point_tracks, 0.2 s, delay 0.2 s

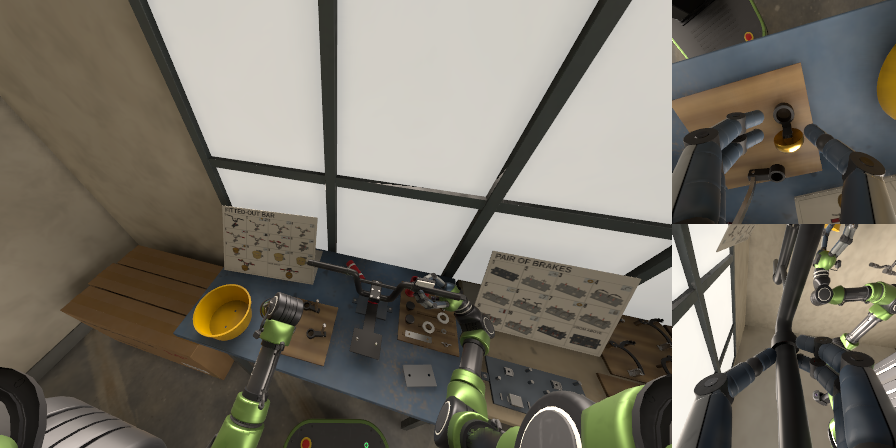R 270 203 712, -92 -32 -21, -22 89 -41, 18, tips 0 -16 142, 12 21 146, -12 17 147. L -191 358 777, 0 72 70, -82 -40 41, 44, tips 0 31 146, 12 -30 147, -12 -30 147. Base. Camera 1652, 0 -72 -69
0: (450.5, 296.4, 0.738)
1: (420.2, 281.0, 0.719)
2: (419.5, 293.0, 0.704)
3: (0.000, -0.016, 0.142)
4: (0.012, 0.021, 0.146)
5: (-0.012, 0.017, 0.147)
10: (273.2, 311.0, 0.693)
11: (273.4, 321.1, 0.790)
12: (286.6, 331.8, 0.764)
13: (0.000, 0.031, 0.146)
14: (0.012, -0.030, 0.147)
15: (-0.012, -0.030, 0.147)
base: (0.000, 0.000, 0.000)

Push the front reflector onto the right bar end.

0: (450.1, 296.3, 0.737)
1: (420.0, 277.8, 0.723)
2: (418.9, 296.3, 0.700)
3: (0.000, -0.031, 0.146)
4: (0.012, 0.026, 0.146)
5: (-0.012, 0.027, 0.147)
10: (273.0, 311.1, 0.693)
11: (273.2, 321.2, 0.789)
12: (286.4, 331.9, 0.763)
14: (0.012, -0.029, 0.147)
base: (0.000, 0.000, 0.001)
